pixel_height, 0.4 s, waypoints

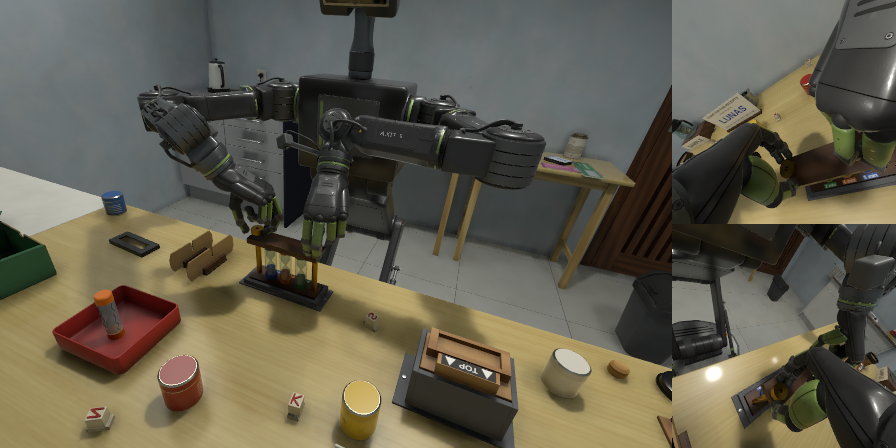R -141 332 579, 0 100 1, 99 0 15, 26, tips 15 27 124, 24 69 125, 6 68 125, -10 40 66, -21 39 59. L -16 336 528, 0 100 2, 15 -2 99, 27, tips 15 -25 124, 24 -67 125, 7 -67 125, -10 -41 66, -22 -39 60. Base. Camera 466, 3 48 88, 100 -7 0

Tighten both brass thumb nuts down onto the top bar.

R255227133499472499492t500505501i500495500m500496500r500500500l500500500 L316245130499471499495t500501500i500506500m500507500r500500500l500500499 B500500500
